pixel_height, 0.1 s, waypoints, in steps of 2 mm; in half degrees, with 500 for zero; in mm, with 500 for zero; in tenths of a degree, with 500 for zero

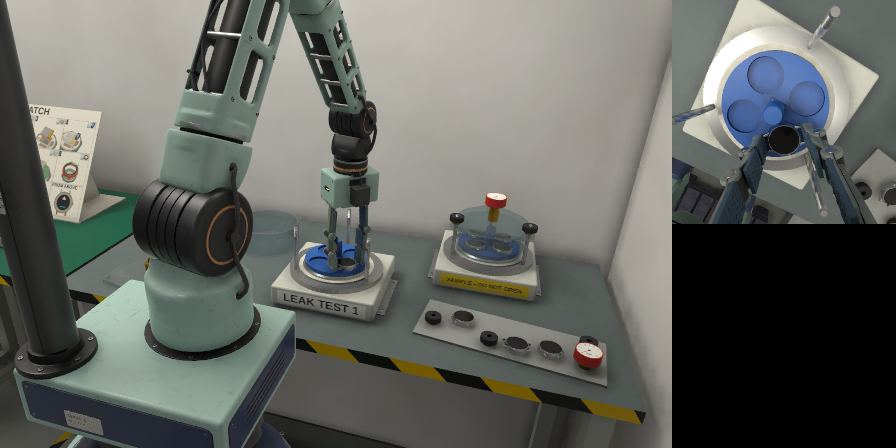R 33 492 926, -1 100 1, 89 0 46, 48. Base. Camera 1437, 1 41 91, 100 -3 0

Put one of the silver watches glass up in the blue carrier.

R345255473500500500510 B500500500
